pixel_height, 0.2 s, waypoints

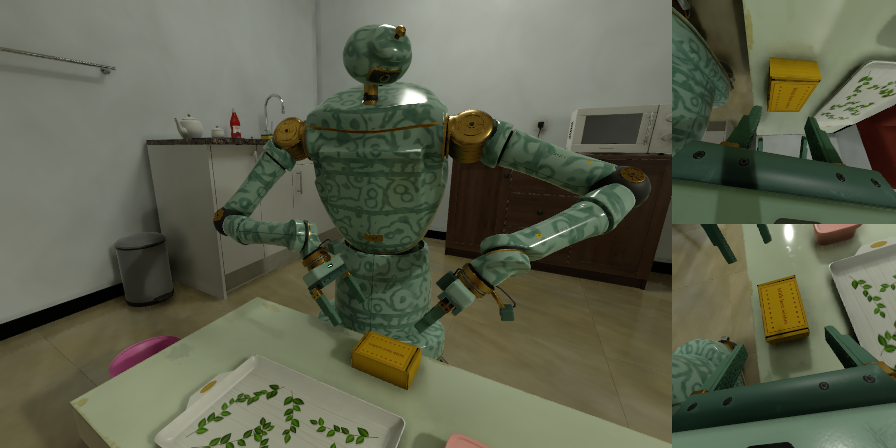R 27 376 642, 55 76 -35, -53 0 -85, 106. L 190 370 576, -61 77 18, -52 -22 -83, 60. Base. Camera 495, 0 26 97, 100 1 0

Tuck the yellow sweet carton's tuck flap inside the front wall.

done
